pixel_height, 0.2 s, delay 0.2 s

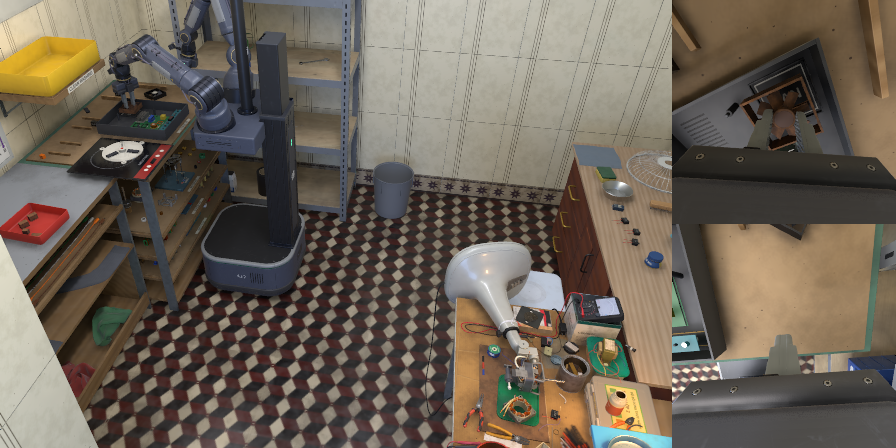R -718 1186 2647, -17 99 3, 18 0 98, 0. L -973 1245 2493, -1 100 0, 65 0 76, 28. Base. Camera 1316, 0 62 79, 100 -1 0

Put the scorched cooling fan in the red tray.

R187078131500500500501 L131099129500500500472 B500500500
